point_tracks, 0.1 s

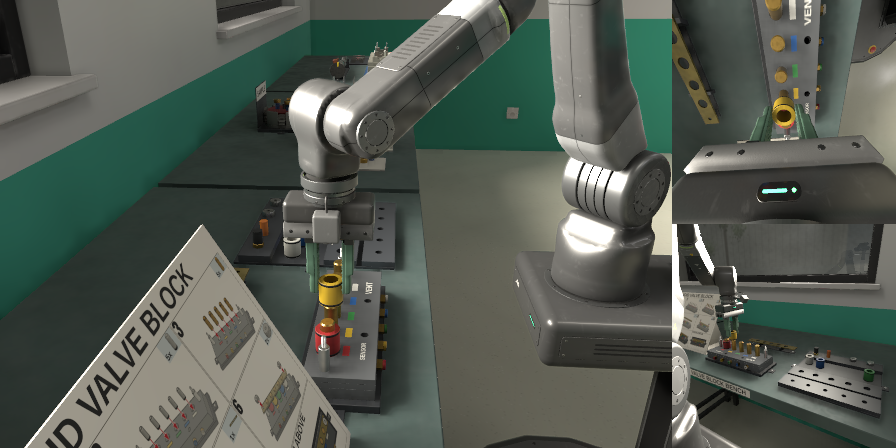R -7 76 767, 1 92 40, 99 3 -10, 31. Base. Camera 1316, -1 -92 -40
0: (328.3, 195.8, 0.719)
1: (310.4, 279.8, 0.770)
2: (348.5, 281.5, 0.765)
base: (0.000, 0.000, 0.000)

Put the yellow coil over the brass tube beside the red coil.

0: (328.4, 197.9, 0.720)
1: (314.3, 282.0, 0.770)
2: (344.9, 283.3, 0.766)
